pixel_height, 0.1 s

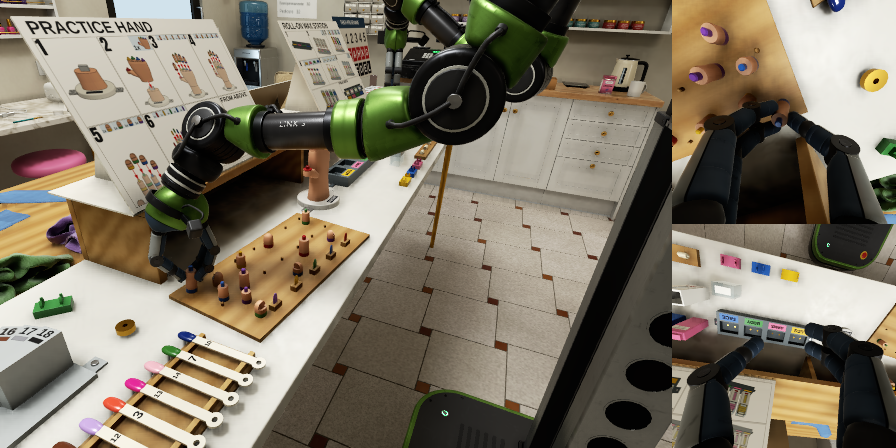R 157 160 1133, 1 100 0, -10 0 -100, 45, tips 0 -31 146, 12 31 147, -12 31 147. L -231 385 548, 0 100 0, -85 0 -53, 6, tips 0 11 144, 12 -15 146, -12 -10 145. Base. Camera 433, 2 46 89, 100 -4 0

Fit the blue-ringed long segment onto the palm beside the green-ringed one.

R390084273500500500499t500500500i500500500m500500500 L186267055500500500494t500490495i500511496m500507497 B500500500
